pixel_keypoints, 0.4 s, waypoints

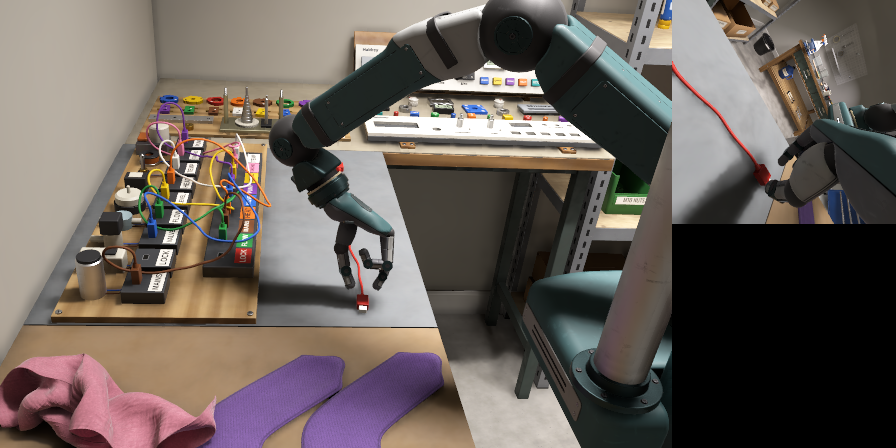R 43 86 1002, -5 99 12, 100 4 4, 14, tips 15 26 124, 15 67 126, 7 44 74. Base. Camera 608, 6 -87 -49

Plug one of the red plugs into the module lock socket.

R531490512513603515538605515t500500500i500500500m500500499 B500500500
